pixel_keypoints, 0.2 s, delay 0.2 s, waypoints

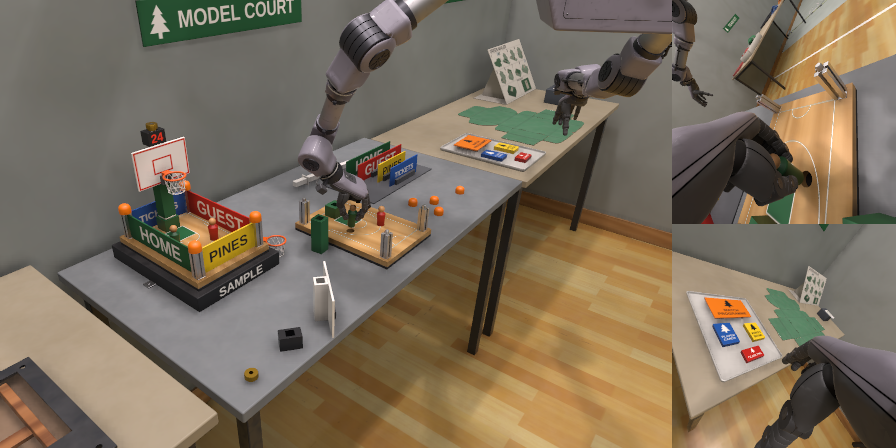R 786 -339 1793, -1 87 49, 15 -48 86, 96, tips 15 -12 123, 26 105 124, 5 106 125, -16 106 122, -40 102 103. L 45 -23 1428, -4 74 67, -99 4 -10, 17, tips 15 -30 124, 22 -62 125, 5 -62 125, -12 -43 56, -28 -40 51. Base. Camera 753, 1 -87 -49

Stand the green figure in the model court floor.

R731303500 L516440505510492504518492503t502483495i499509497m500508497r500500500l500500500 B500500500
